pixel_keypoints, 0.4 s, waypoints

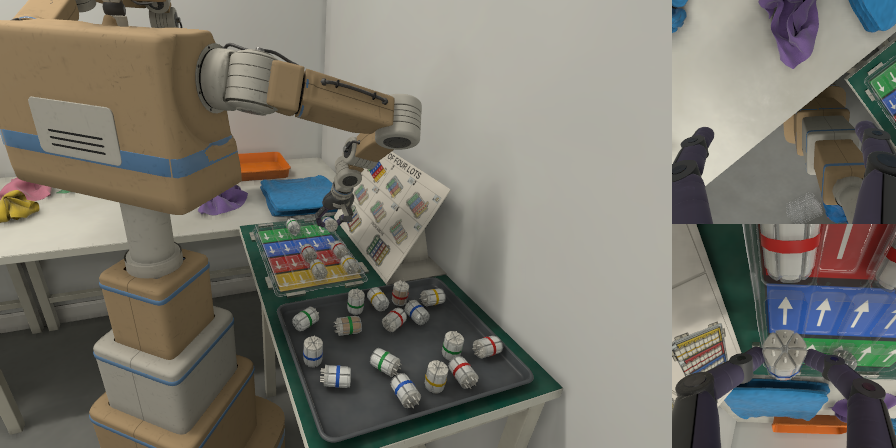R -15 -4 1243, -20 57 80, -94 12 -32, 33, tips 0 -25 146, 0 25 146. L -500 -373 1251, -5 89 45, 94 19 -28, 126, tips 0 75 146, 0 -74 147. Base. Camera 634, 5 -89 -45

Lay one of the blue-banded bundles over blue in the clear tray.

R501474511499507508488510512t500512496i500482494 L334259500359324500320316500 B500500500
